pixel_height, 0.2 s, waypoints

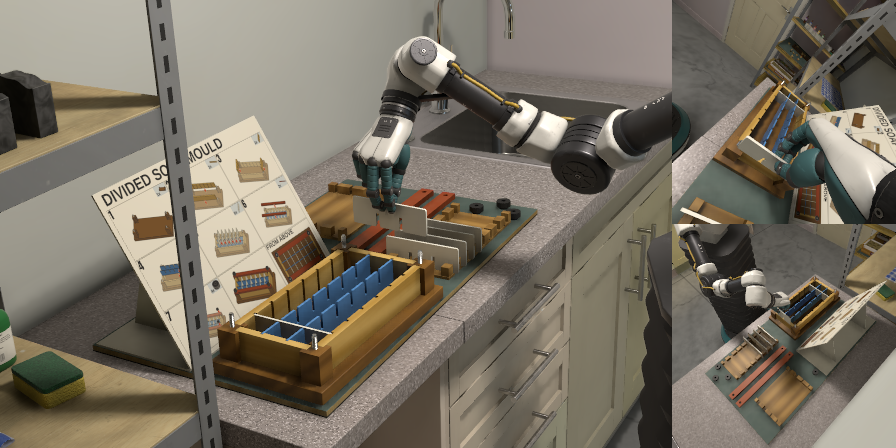R 50 648 1603, -2 100 -3, -53 -4 -85, 0, tips 15 41 124, 23 55 125, 6 54 125, -10 42 56, -22 41 51. Base. Camera 815, -2 39 92, 100 6 0

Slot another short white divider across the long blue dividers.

R372218157500501500501t501515494i499492497m500493496r500501499l501499500 B500500500
